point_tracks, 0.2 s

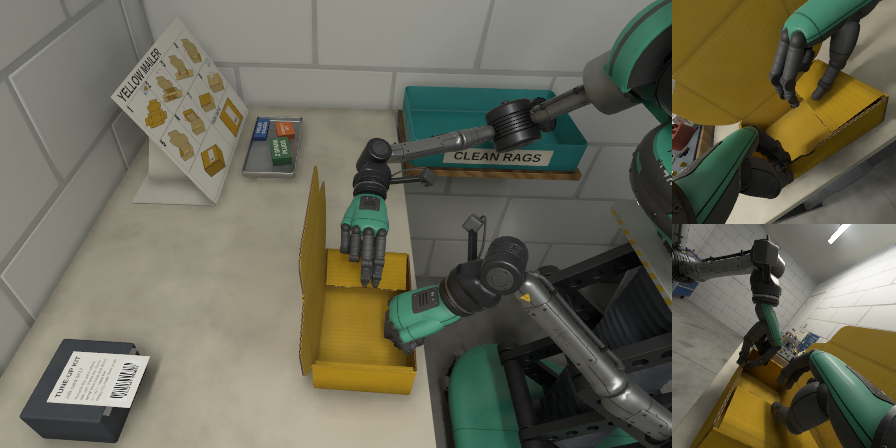R 59 86 750, -8 99 14, -10 14 -99, 26, tips 15 28 124, 23 69 125, 6 70 125, -10 40 66, -21 39 60. L 118 181 702, 7 72 69, 99 0 -10, 0, tips 14 -40 124, 22 -52 124, 6 -52 125, -10 -43 56, -22 -42 51. Base. Camera 670, 2 -72 -69
0: (376.7, 203.4, 0.732)
1: (370.1, 270.6, 0.772)
2: (369.6, 277.4, 0.727)
3: (0.015, 0.028, 0.124)
4: (0.023, 0.069, 0.125)
5: (0.006, 0.070, 0.125)
6: (-0.010, 0.040, 0.066)
7: (-0.021, 0.039, 0.060)
10: (413.7, 290.4, 0.619)
11: (416.3, 337.3, 0.701)
12: (403.5, 337.0, 0.703)
13: (0.014, -0.040, 0.124)
14: (0.022, -0.052, 0.124)
15: (0.006, -0.052, 0.125)
16: (-0.010, -0.043, 0.056)
17: (-0.022, -0.042, 0.051)
base: (0.000, 0.000, 0.000)

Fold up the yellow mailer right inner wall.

0: (375.8, 203.9, 0.733)
1: (369.4, 270.7, 0.776)
2: (368.8, 278.2, 0.725)
3: (0.015, 0.023, 0.125)
6: (-0.011, 0.040, 0.066)
7: (-0.020, 0.038, 0.061)
10: (412.5, 294.8, 0.626)
11: (416.2, 340.9, 0.707)
12: (403.6, 340.7, 0.710)
13: (0.022, -0.082, 0.099)
14: (0.019, -0.034, 0.115)
15: (0.005, -0.031, 0.113)
17: (-0.021, -0.041, 0.051)
base: (0.000, 0.000, -0.001)
